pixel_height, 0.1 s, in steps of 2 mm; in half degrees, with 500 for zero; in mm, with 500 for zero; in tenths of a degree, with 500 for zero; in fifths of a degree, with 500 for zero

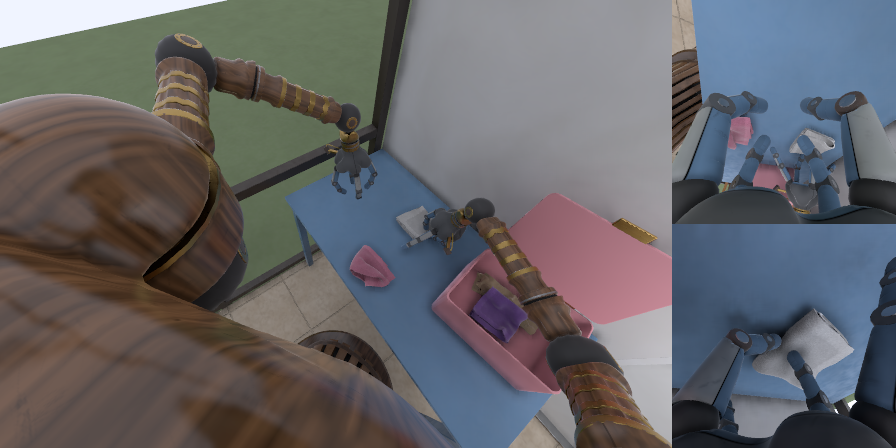R 392 873 502, -17 94 28, -49 -33 81, 20, tips 0 -19 178, 146 0 158, 0 20 178, -146 0 158. L 75 728 619, 14 98 -15, -17 17 97, 70, tips 0 45 179, 44 0 179, 0 -44 179, -44 0 179. Base. Head 35 58. Camera 1687, 0 85 53, 100 0 0

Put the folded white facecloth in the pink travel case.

R428230406506500505493t500504500i500500501m500496501r499500499 L354187479500500500501t500500500i500500500m500500500r500500500 B500500500 E499500
